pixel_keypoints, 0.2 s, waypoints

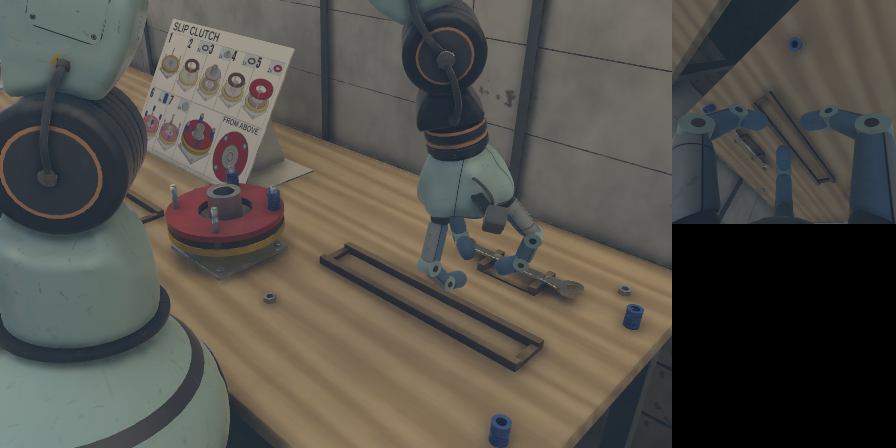R 153 51 684, 23 84 49, -90 0 43, 39, tips 0 -28 133, 24 14 133, -24 14 132. Base. Camera 544, 0 -88 -48

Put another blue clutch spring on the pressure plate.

R624424500668570499610567501t500500500i500500500m500500500 B500482500
